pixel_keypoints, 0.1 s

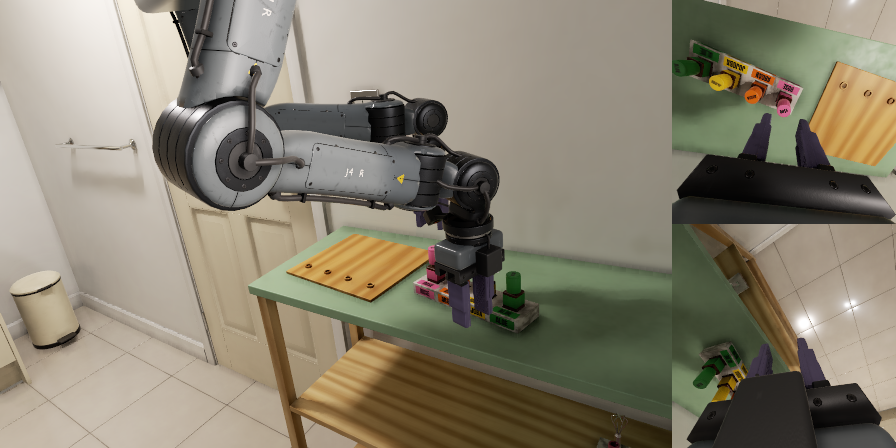R 207 131 741, 15 92 36, -82 31 -48, 38. L 195 -6 990, 14 92 36, -78 -12 61, 36. Base. Camera 538, -14 -92 -36

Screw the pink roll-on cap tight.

R631520500 L590413502582494502607499502 B500500500
